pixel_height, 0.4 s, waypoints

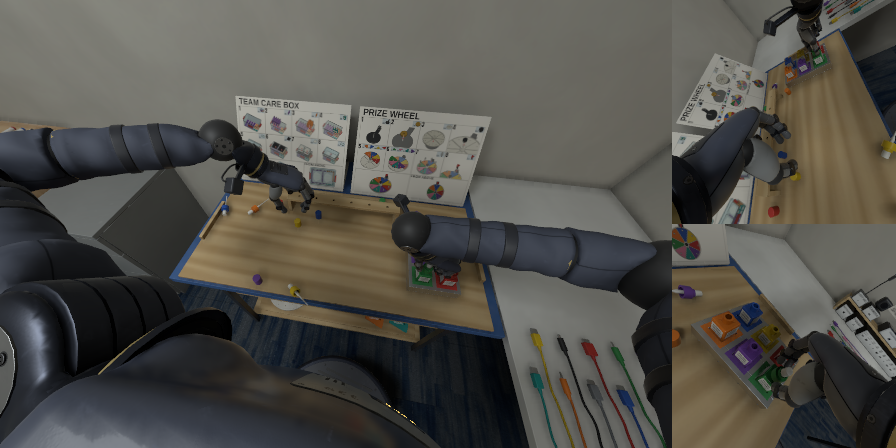R 239 525 264, 0 100 0, 99 0 14, 29, tips 15 25 124, 24 69 125, 6 69 125, -10 40 63, -22 39 56. L -109 432 384, 0 100 0, -98 0 -21, 33, tips 15 -23 124, 24 -71 125, 7 -71 125, -10 -40 66, -21 -39 60. Base. Head 23 53. Camera 625, 0 79 61, 100 0 0

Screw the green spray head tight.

R428265099500429500501t500500500i500500500m500501500r500500503l501500502 L293207192500500500501t500500500m500500500r499500500l500500500 B500500500
